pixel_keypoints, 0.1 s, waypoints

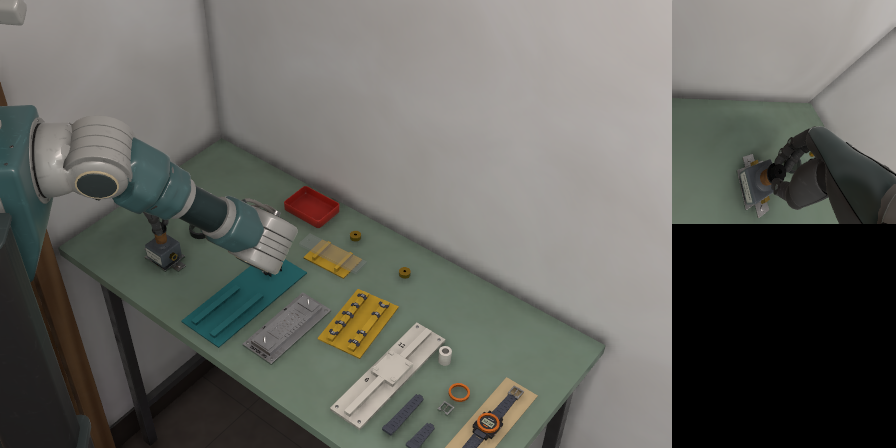R -379 1 1985, 2 73 68, -1 -68 73, 15, tips 15 32 124, 24 61 125, 5 62 125, -10 40 59, -21 40 53. Base. Camera 2241, -2 -73 -68

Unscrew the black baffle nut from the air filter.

R315435501327502505321495497t502519493i499493498m500490495r500501499l500501498 B500501501
